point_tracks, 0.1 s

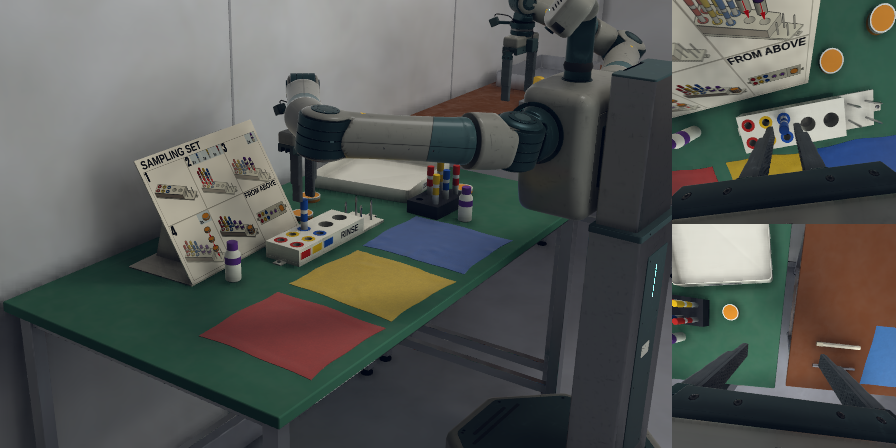R 521 -379 2731, -1 93 37, 62 -28 74, 128. L -77 -72 2286, 0 93 36, 62 -28 73, 36. Base. Camera 899, 1 -93 -36
0: (519.4, 49.6, 2.688)
1: (503.6, 96.0, 2.677)
2: (528.0, 86.6, 2.786)
10: (302.4, 145.1, 2.242)
11: (310.3, 190.1, 2.306)
12: (295.4, 196.1, 2.265)
base: (0.000, 0.000, 0.000)

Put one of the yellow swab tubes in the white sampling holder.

0: (519.4, 49.6, 2.688)
1: (503.6, 96.0, 2.677)
2: (528.1, 86.7, 2.786)
10: (302.5, 137.7, 2.235)
11: (310.4, 183.0, 2.299)
12: (295.5, 188.9, 2.258)
